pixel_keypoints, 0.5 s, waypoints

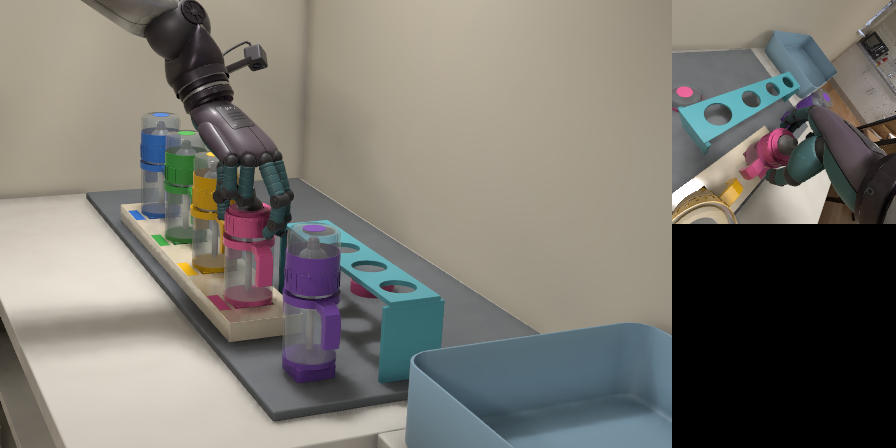R -101 -7 1303, -5 96 29, 73 23 -64, 69, tips 15 5 124, 24 89 126, 6 89 125, -10 40 66, -22 39 59. Base. Camera 1315, 4 -96 -29

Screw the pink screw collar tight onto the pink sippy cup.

R417338501377489476449491526t500500500i500500500m500500500r500500500l500500500 B500500500
